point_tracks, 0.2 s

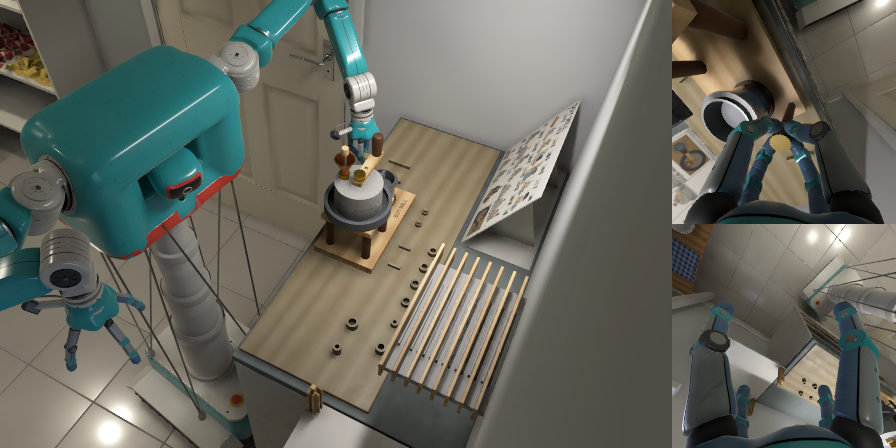R -393 190 1027, -1 65 76, 61 -60 52, 126, tips 0 -73 123, 72 0 123, 0 72 123, -72 0 123. L 81 -187 1675, 9 77 63, -97 -7 23, 13, tips 0 10 123, 13 0 123, 0 -16 123, -14 0 123. Base. Camera 1279, 1 -65 -76
0: (84.6, 294.5, 0.936)
1: (70.3, 364.3, 0.989)
2: (139.2, 305.0, 1.065)
3: (0.000, -0.073, 0.123)
4: (0.072, 0.000, 0.123)
5: (0.000, 0.072, 0.123)
6: (-0.072, 0.000, 0.123)
10: (361.1, 118.6, 1.599)
11: (358.0, 156.0, 1.679)
12: (369.7, 156.6, 1.671)
13: (0.000, 0.010, 0.123)
14: (0.013, 0.000, 0.123)
15: (0.000, -0.016, 0.123)
16: (-0.014, 0.000, 0.123)
base: (0.000, 0.000, 0.000)

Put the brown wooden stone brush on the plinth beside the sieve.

0: (84.7, 294.6, 0.936)
1: (70.4, 364.4, 0.989)
2: (139.2, 305.1, 1.065)
10: (362.8, 119.7, 1.599)
11: (361.4, 156.8, 1.678)
12: (368.4, 157.3, 1.674)
13: (0.000, 0.000, 0.117)
14: (-0.004, -0.003, 0.114)
15: (0.000, 0.003, 0.113)
16: (0.002, -0.003, 0.114)
